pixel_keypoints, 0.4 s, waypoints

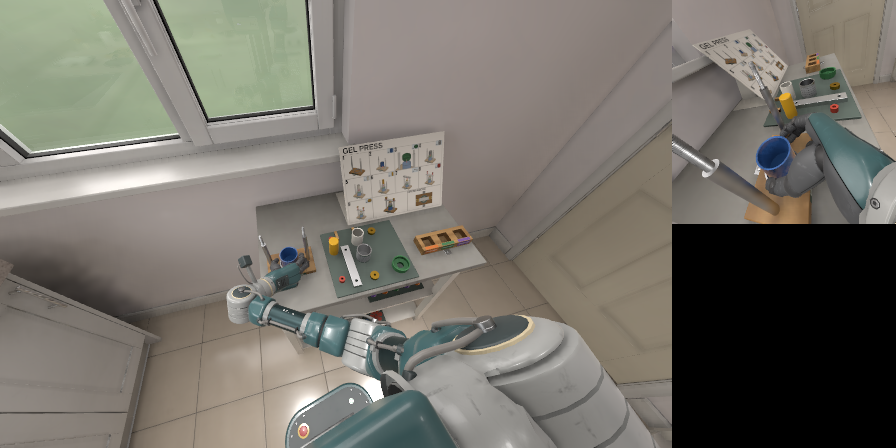R -155 117 770, -13 -28 95, 99 -12 10, 65, tips 15 6 124, 24 87 126, 6 86 125, -10 40 64, -21 39 58. Base. Head -26 51. Camera 736, 0 -63 -78

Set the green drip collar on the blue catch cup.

R451589454438562460468556462t500500500i500500500m500500500r500500501l500500502 B500500500 E500500
